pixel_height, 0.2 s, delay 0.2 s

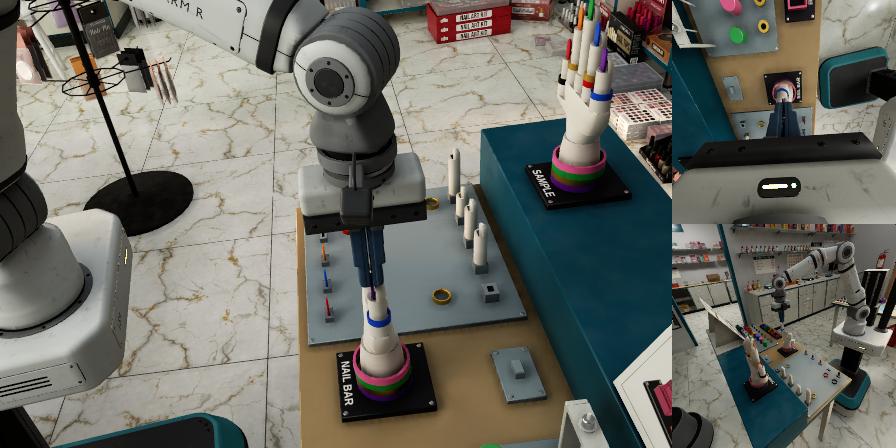R -15 429 483, 0 100 0, -100 0 -6, 1. Camera 649, -7 60 80, 99 12 0

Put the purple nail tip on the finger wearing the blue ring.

R370275214500500500499
